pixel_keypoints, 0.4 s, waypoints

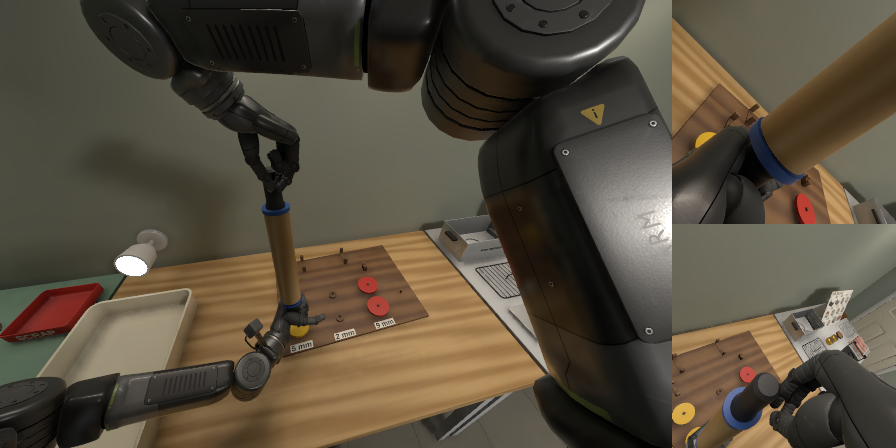R -106 -70 384, -1 83 56, 76 -35 55, 0, tips 16 42 124, 24 57 126, 7 53 125, -10 40 65, -21 39 58. L -55 204 607, 86 -23 45, 51 38 -78, 13, tips -13 -8 119, 20 -36 71, 6 -36 70, -9 -31 66, -20 -30 63. Base. Head -15 36. Camera 647, 0 -80 -59

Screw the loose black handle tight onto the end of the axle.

R424302462422433440450420499t499478501i500520499m500521500r500500501l500500501 L435637497482618494475603504t500500500i500500497m500499497r500498496l501497497 B500500500
